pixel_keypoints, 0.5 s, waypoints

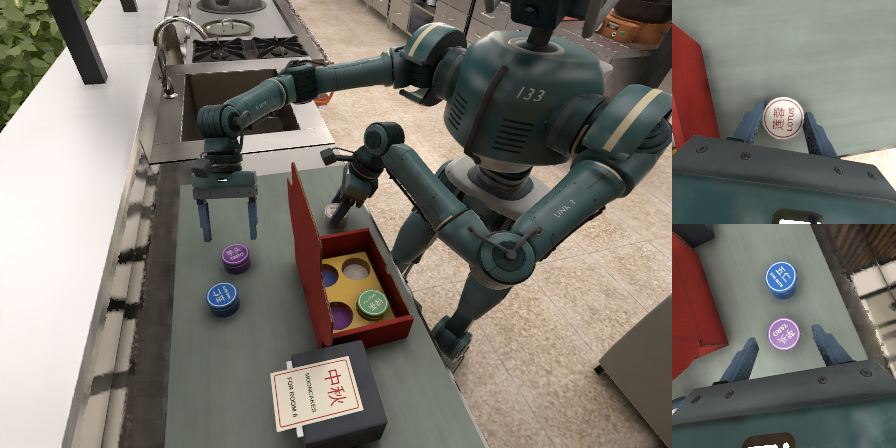R -205 20 690, 3 98 22, -99 5 -10, 76. L 0 -32 811, -44 63 64, 8 -69 72, 55. Base. Camera 588, 4 -72 -69

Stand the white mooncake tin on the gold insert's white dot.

R389420500 L527401451501448454499477458 B500500500
